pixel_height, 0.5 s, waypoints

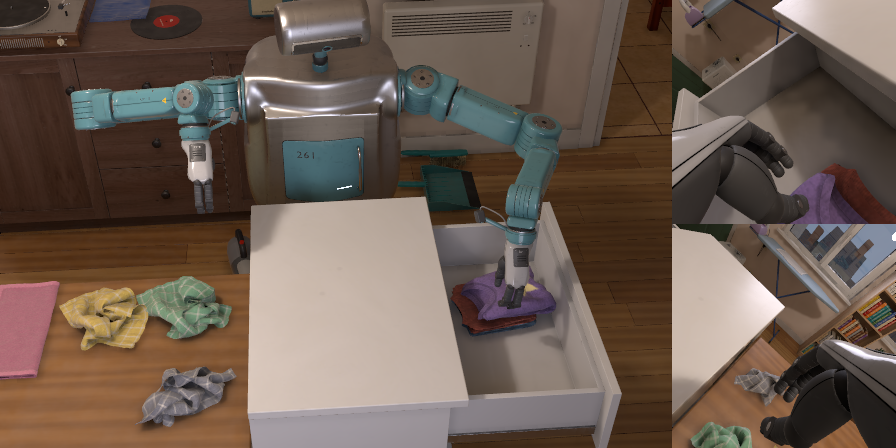R -303 1258 1566, 0 100 0, 5 0 -100, 30, tips 15 25 124, 21 69 125, 4 69 125. L 337 1437 1454, -18 95 25, -14 -27 95, 34, tips 15 -22 124, 21 -71 125, 4 -71 126. Base. Camera 1600, -1 65 76, 100 2 0

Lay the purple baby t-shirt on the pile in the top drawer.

R206200342500500500499t500500500i500499501m500500500 L499314087512494498501t499500500i500500500m500500500
